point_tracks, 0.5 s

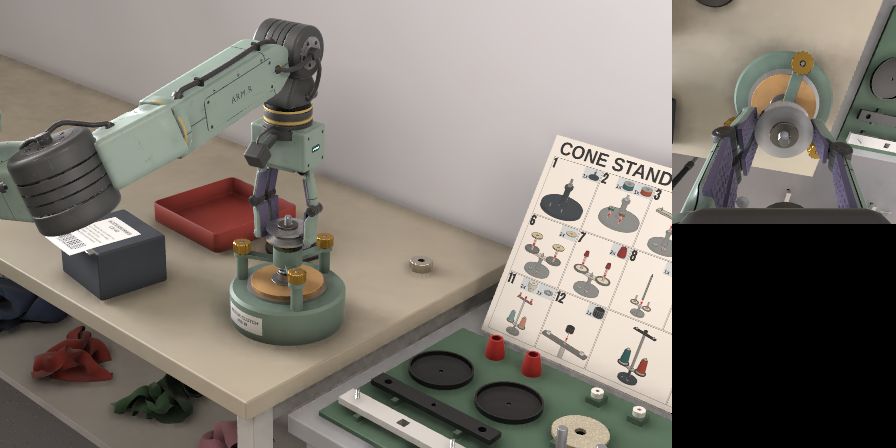R -64 3 1506, -2 91 42, 86 23 -46, 56. Base. Camera 1571, 2 -91 -42
0: (287.1, 141.4, 1.456)
1: (263.7, 218.8, 1.524)
2: (311.1, 231.6, 1.489)
base: (0.000, 0.000, 0.000)

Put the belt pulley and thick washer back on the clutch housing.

0: (287.1, 143.2, 1.457)
1: (258.8, 219.1, 1.528)
2: (316.3, 234.7, 1.486)
